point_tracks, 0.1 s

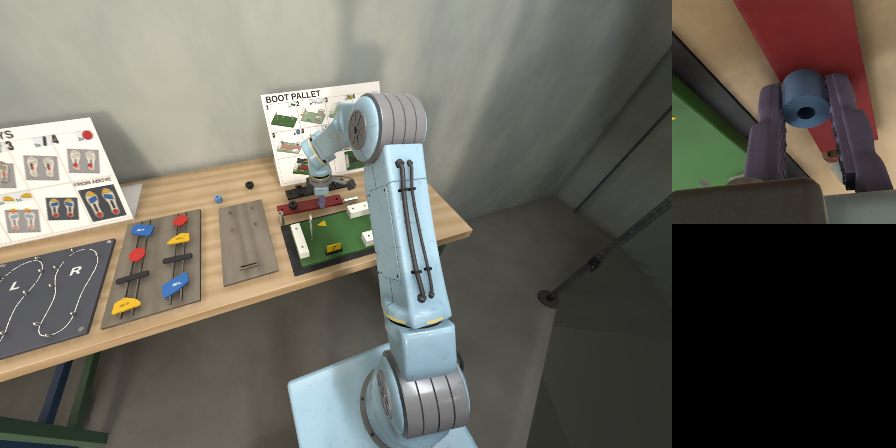R -45 -67 839, 0 69 73, -8 -73 68, 22. Camera 1448, 0 -69 -73
0: (319.2, 171.4, 0.752)
1: (321.3, 206.6, 0.824)
2: (320.7, 197.9, 0.853)

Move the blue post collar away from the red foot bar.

0: (319.4, 170.7, 0.750)
1: (321.3, 203.7, 0.830)
2: (321.0, 199.5, 0.844)
